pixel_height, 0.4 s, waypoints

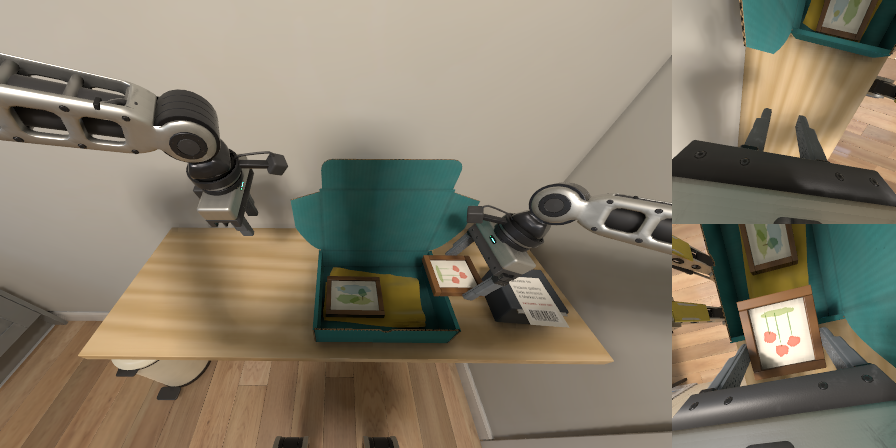R 270 416 268, -36 93 0, 1 0 100, 94. L -170 305 315, 0 97 26, 0 26 -97, 35. Base. Head 0 45. Camera 547, 0 71 71, 100 0 0

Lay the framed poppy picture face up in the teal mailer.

R419279096502502500490 L248220241500499500500 B500500500 E501500
